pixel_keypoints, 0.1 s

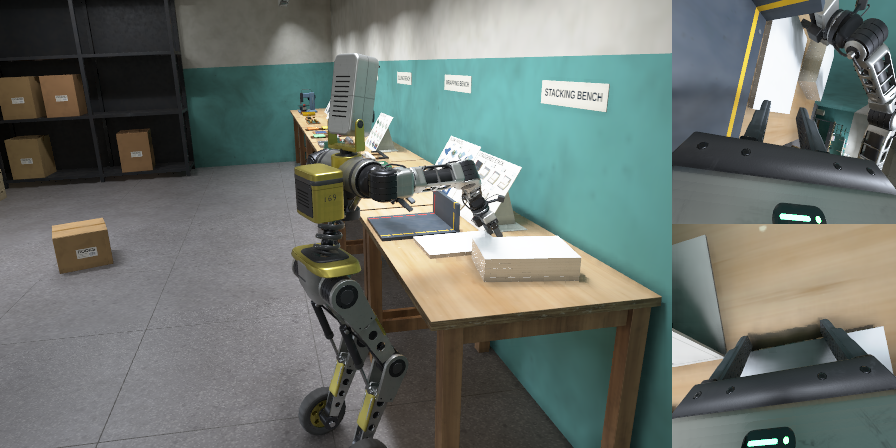R 624 47 2028, 53 78 32, 15 29 -95, 96. L 303 -77 2106, 59 65 -49, 8 -64 -76, 37. Base. Camera 700, -4 -95 -30

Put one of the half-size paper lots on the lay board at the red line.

R638481497645512497658525497 L556450496576469493574485498 B500500500
